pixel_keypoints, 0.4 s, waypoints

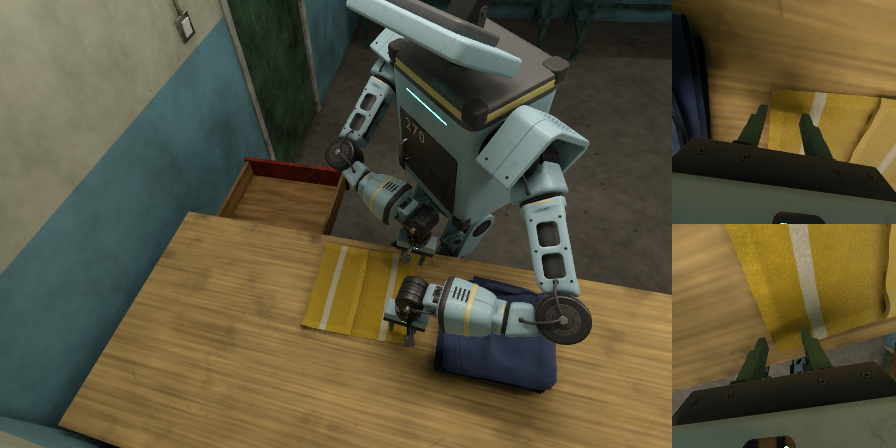R 241 112 1213, 3 57 82, -95 -24 20, 46. L 186 298 1082, 1 61 79, -95 -25 20, 46. Base. Camera 1893, -10 -59 -80

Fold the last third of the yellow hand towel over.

R580525511 L570631513 B500500500
